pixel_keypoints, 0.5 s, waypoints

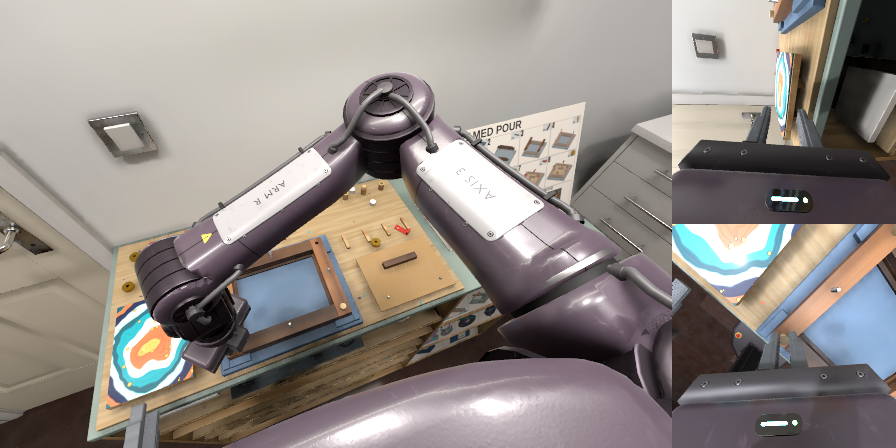R -200 228 531, -12 58 81, 34 -74 58, 12. L -326 330 480, -35 -62 70, 5 73 68, 36. Base. Camera 633, 0 -62 -78

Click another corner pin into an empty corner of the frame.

R381652508387697498402661514 L299893501 B500500500
